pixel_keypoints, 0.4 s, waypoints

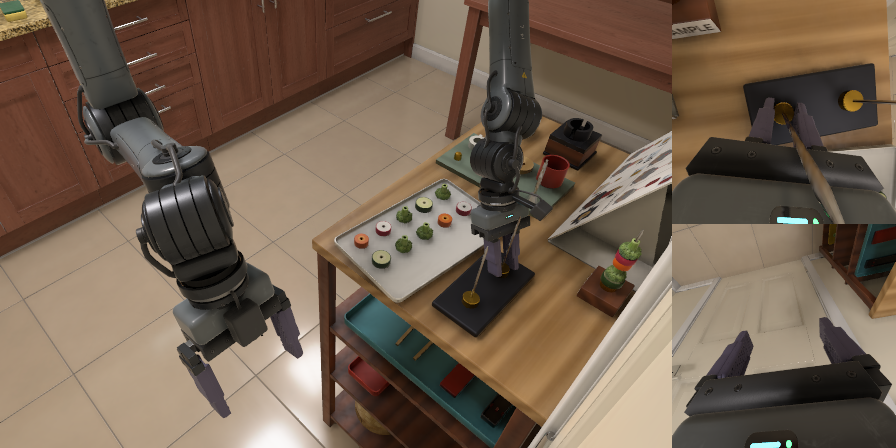R -91 171 576, 23 84 49, 72 -49 49, 94. L 316 77 947, 18 91 37, -90 30 -30, 29. Base. Camera 760, 0 -71 -71

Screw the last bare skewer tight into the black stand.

R385600500 L662471500651567497679550502 B500500500
